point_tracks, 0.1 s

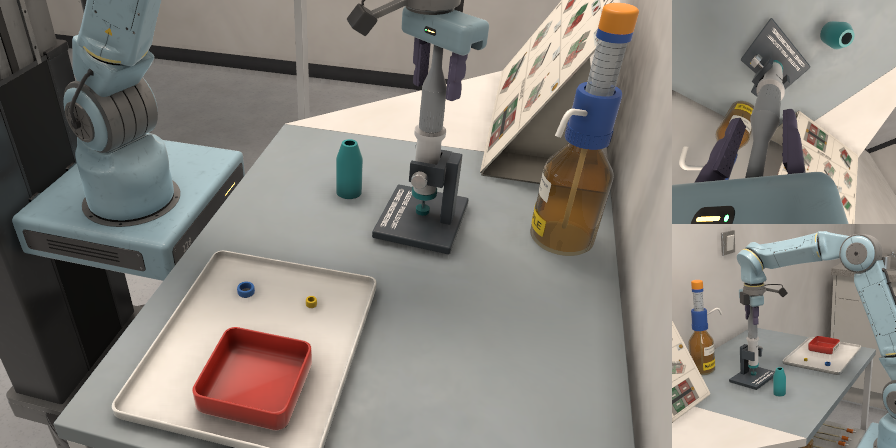R 111 -187 810, 0 81 58, -62 -46 64, 46. Camera 544, 0 -81 -59
0: (431.4, -22.9, 0.740)
1: (441.9, 83.7, 0.789)
2: (405.2, 67.4, 0.831)

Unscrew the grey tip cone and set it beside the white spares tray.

0: (437.0, -24.0, 0.742)
1: (437.9, 84.4, 0.786)
2: (420.1, 64.5, 0.839)
